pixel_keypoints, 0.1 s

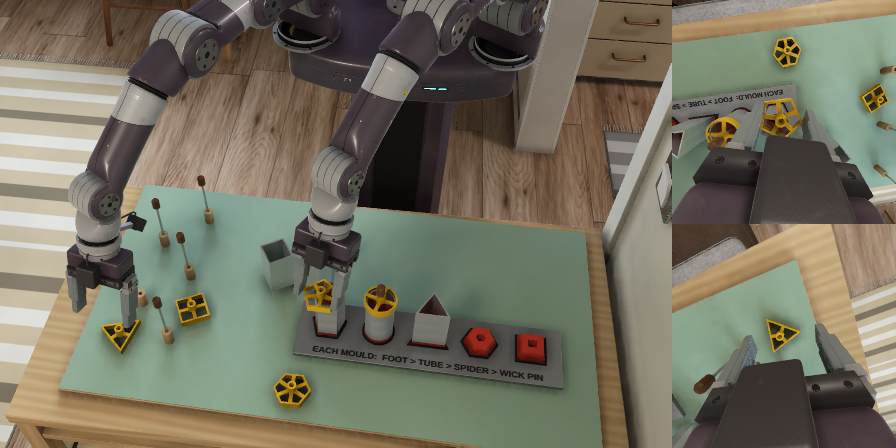R -391 146 1292, -10 85 52, -95 -24 21, 85. L -28 111 1243, -14 84 53, -90 -34 29, 57. Base. Camera 2018, 0 -65 -76

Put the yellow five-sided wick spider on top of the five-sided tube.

R268548510299647509245623509 L492509500464590499501611501 B500500500
